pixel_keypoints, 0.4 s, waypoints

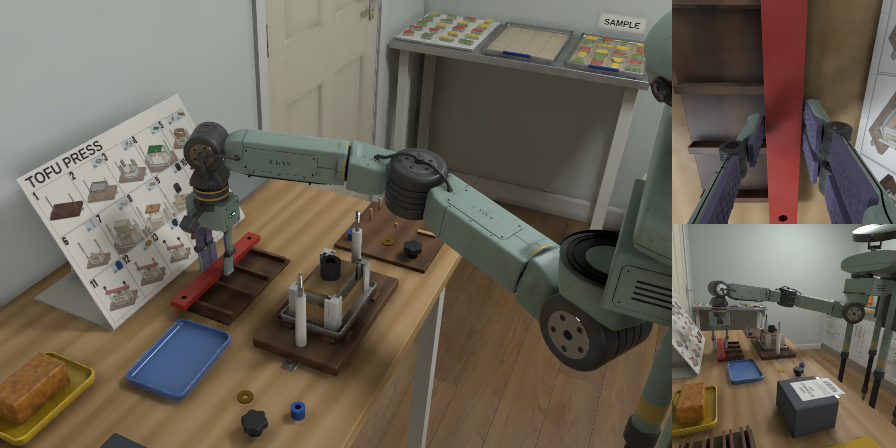R -226 73 1297, -2 84 54, -90 -25 37, 33. Base. Camera 802, 1 -84 -54

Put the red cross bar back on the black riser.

R377476500391559502374551498 B500500500
